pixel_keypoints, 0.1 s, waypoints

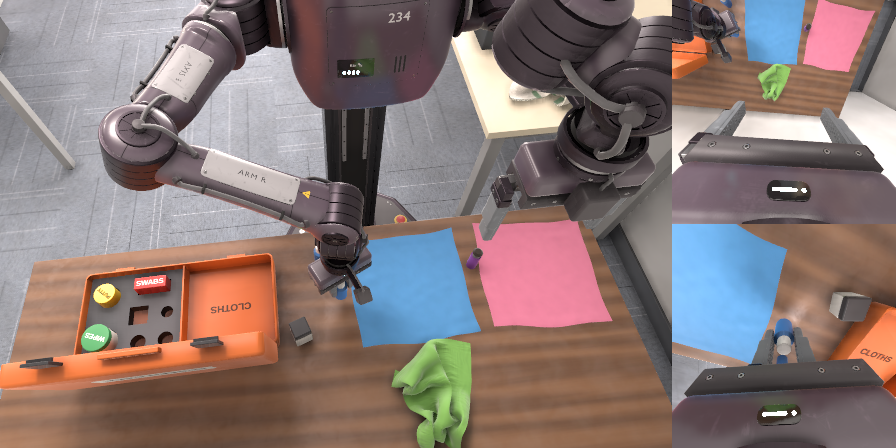R 9 125 916, 2 51 86, -85 46 -25, 27. L 231 -2 514, 2 51 86, 99 -11 4, 110. Base. Camera 939, -2 -51 -86

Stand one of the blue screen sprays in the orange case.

R503547483512579485495595486 L751395501756486501647505501 B500500500
